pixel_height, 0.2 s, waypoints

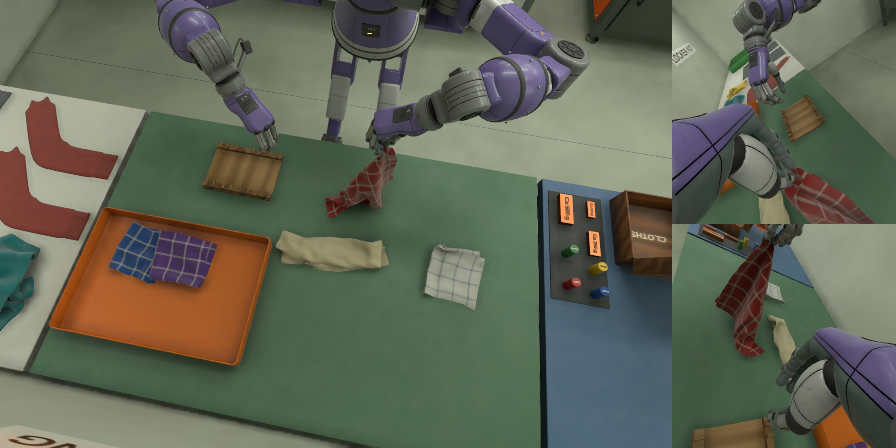R -159 773 544, 0 100 0, 69 0 -72, 26, tips 15 26 124, 21 68 125, 4 67 125, -13 68 122. L 120 702 481, -6 100 1, 99 6 -14, 0, tips 15 -42 123, 21 -55 125, 4 -53 124, -13 -49 122. Base. Camera 971, 2 93 38, 100 -2 0

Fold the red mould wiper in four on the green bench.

R264136198500500500501t500500500i500500500m500501500r500501500 L383142269500500499500t501493498i499507497m500500499r500500500 B500500500
